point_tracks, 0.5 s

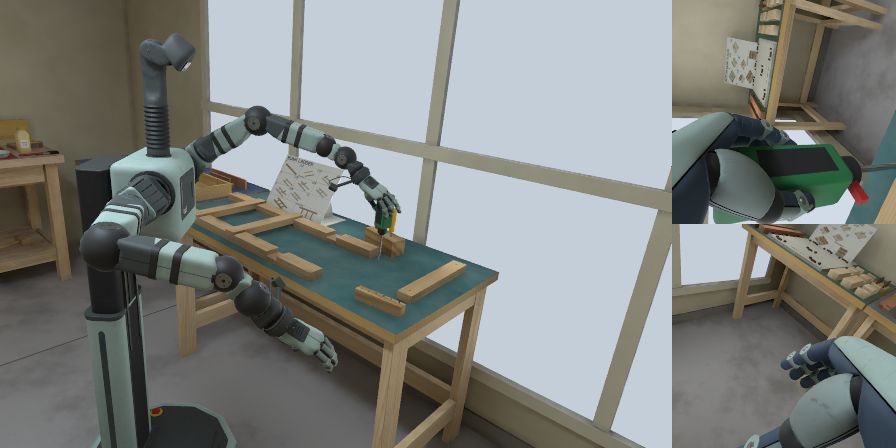R -47 278 1003, 12 70 70, 92 19 -34, 77, tips 13 -5 105, 18 84 105, 3 84 106, -11 85 102. L 141 -37 1460, 33 77 55, -64 -24 73, 36, tips 9 -21 105, 22 -68 106, 4 -70 107, -12 -93 101. Base. Camera 766, 7 -94 -33
0: (304.1, 321.6, 0.919)
1: (293.0, 346.6, 1.020)
2: (334.0, 359.4, 0.987)
3: (0.013, -0.005, 0.105)
4: (0.018, 0.084, 0.105)
5: (0.003, 0.084, 0.106)
6: (-0.011, 0.085, 0.102)
10: (368.9, 179.6, 1.394)
11: (374.0, 209.2, 1.480)
12: (386.7, 213.1, 1.440)
13: (0.009, -0.021, 0.105)
14: (0.022, -0.068, 0.106)
15: (0.004, -0.070, 0.107)
16: (-0.012, -0.093, 0.101)
base: (0.000, 0.000, 0.000)

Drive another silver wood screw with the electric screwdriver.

0: (303.9, 321.2, 0.919)
1: (292.8, 346.2, 1.020)
2: (333.9, 359.0, 0.987)
5: (0.003, 0.085, 0.106)
10: (366.8, 212.3, 1.424)
11: (373.9, 240.2, 1.503)
12: (382.9, 243.6, 1.473)
13: (0.013, -0.057, 0.090)
14: (0.020, -0.050, 0.103)
15: (0.004, -0.056, 0.104)
16: (-0.011, -0.092, 0.101)
